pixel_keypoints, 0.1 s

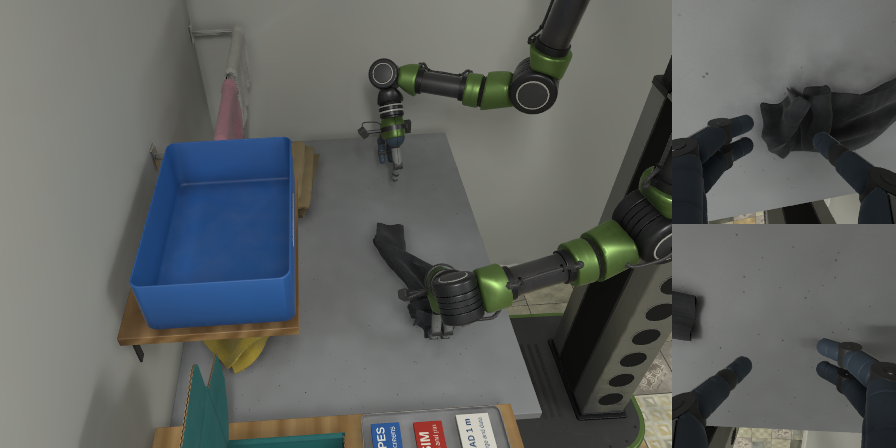R 142 -149 1481, 3 73 68, -21 -66 72, 60, tips 0 -39 145, 12 38 147, -12 37 146. L 203 186 1169, 2 54 84, -5 -84 55, 55, tips 0 36 145, 12 -36 146, -12 -36 146. Base. Camera 1001, -3 -73 -68

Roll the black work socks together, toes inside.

R555355500558428498549399502t500500500i500500499m500500500 L603586516593608511599653511t500498500i500501500m500501500
